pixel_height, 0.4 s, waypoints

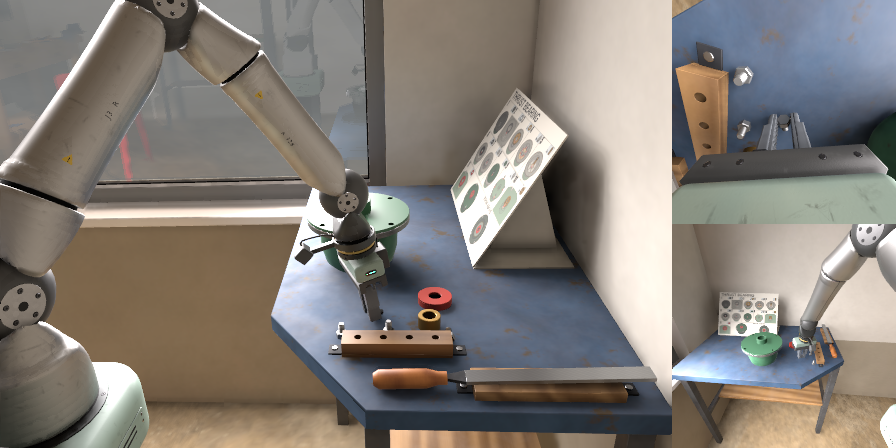R 33 539 829, 17 98 5, -30 0 96, 18. Camera 553, -2 41 91, 100 5 0

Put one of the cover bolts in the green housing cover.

R370297035499498500494
